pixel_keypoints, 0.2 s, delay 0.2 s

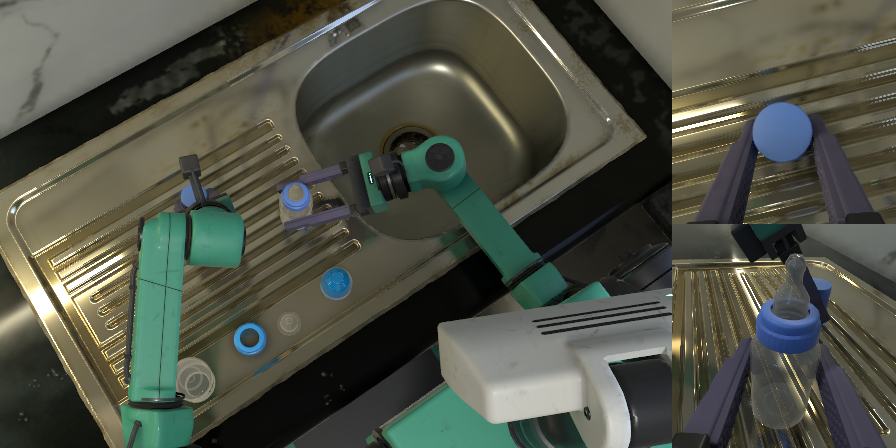R -68 -26 1107, -95 26 16, -21 -93 29, 47. L -209 -33 1126, -28 -23 93, 91 -39 18, 38. Camera 1098, 5 -30 -95

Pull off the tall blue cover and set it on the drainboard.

R531439500456499501449444499 L369493503385451504335481501
